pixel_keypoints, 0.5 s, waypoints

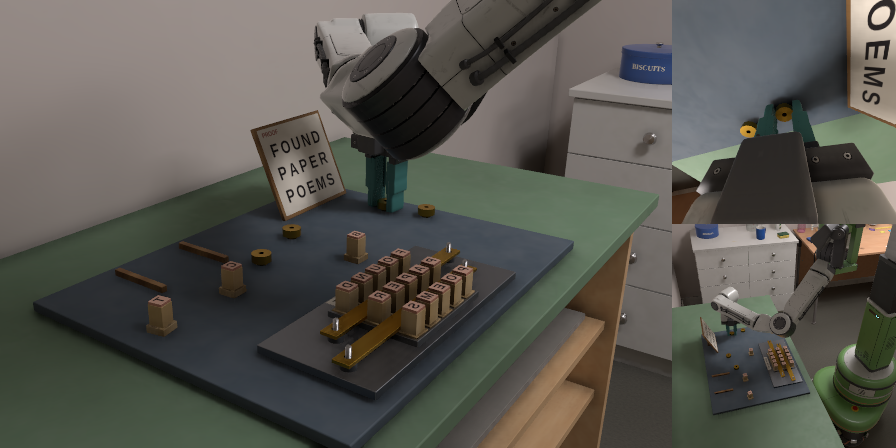R 72 -36 1075, 0 93 38, -72 -26 64, 25. Base. Camera 385, 0 -93 -36

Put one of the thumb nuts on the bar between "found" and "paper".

R553325486556450494546446480 B500500500
